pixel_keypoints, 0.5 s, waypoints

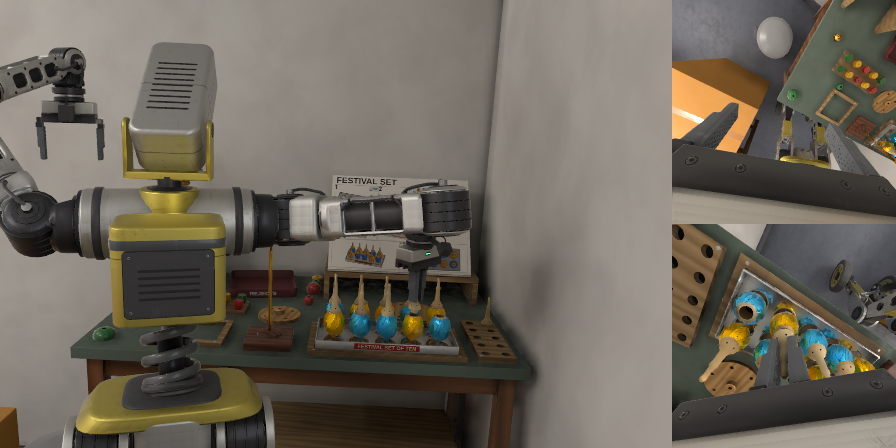R 185 166 1272, -4 98 21, -73 11 -68, 10. L -614 -162 1279, -4 98 20, 97 -2 26, 110. Base. Camera 547, 4 -98 -20

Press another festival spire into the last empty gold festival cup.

R581545504580618501575620506 L235317500267396501207395499 B500500500
